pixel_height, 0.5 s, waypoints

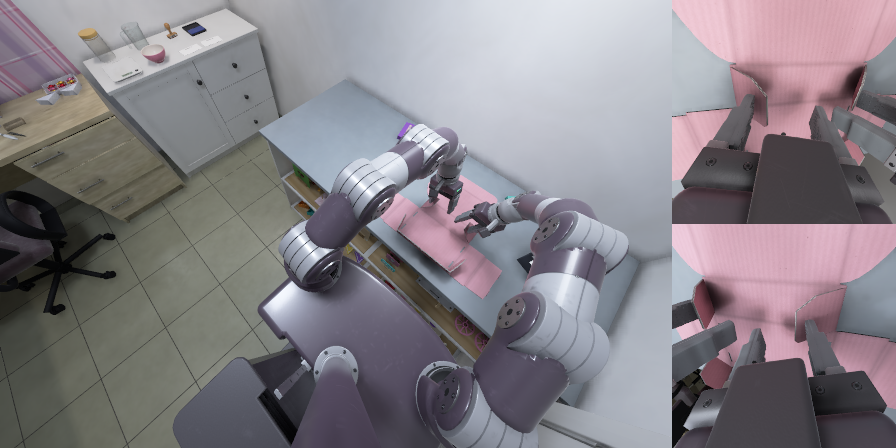R 465 726 360, -23 95 22, 78 32 -54, 51. L 395 723 442, 21 96 -20, 58 -28 -77, 70. Base. Camera 790, 0 90 45, 100 0 0

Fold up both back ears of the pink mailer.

R455229080515418479519 L435195097528570503521 B500500500
